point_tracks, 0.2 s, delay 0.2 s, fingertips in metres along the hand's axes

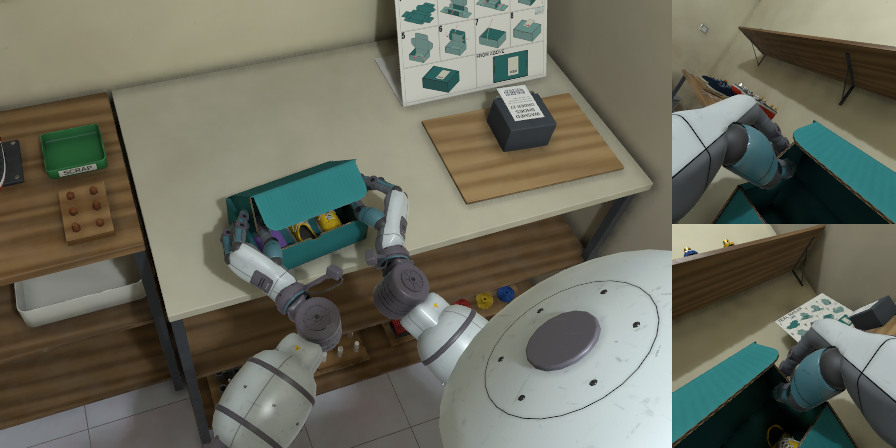R 37 -73 1400, -68 -46 57, 65 -74 18, 0, tips 23 47 153, 30 73 157, 6 63 153. L -167 -1 1327, -17 -66 73, 91 17 37, 0, tips 25 -47 153, 31 -71 157, 6 -64 153. Base. Camera 1995, 7 -60 -80
0: (396.0, 213.9, 1.332)
1: (349.9, 191.0, 1.399)
2: (356.2, 183.8, 1.402)
3 thumb: (0.023, 0.047, 0.153)
4 index: (0.030, 0.073, 0.157)
5 middle: (0.006, 0.063, 0.153)
10: (254.4, 266.0, 1.239)
11: (254.0, 223.5, 1.330)
12: (244.0, 221.7, 1.323)
13 thumb: (0.025, -0.047, 0.153)
14 index: (0.031, -0.071, 0.157)
15 middle: (0.006, -0.064, 0.153)
base: (0.000, 0.000, 0.000)

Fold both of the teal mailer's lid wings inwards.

0: (393.6, 214.5, 1.334)
1: (347.3, 192.2, 1.400)
2: (353.4, 185.0, 1.404)
3 thumb: (0.022, 0.051, 0.152)
4 index: (0.030, 0.066, 0.155)
5 middle: (0.006, 0.062, 0.153)
10: (255.1, 265.5, 1.244)
11: (255.5, 224.0, 1.337)
12: (245.5, 222.0, 1.330)
13 thumb: (0.022, -0.059, 0.149)
14 index: (0.029, -0.053, 0.151)
15 middle: (0.006, -0.064, 0.152)
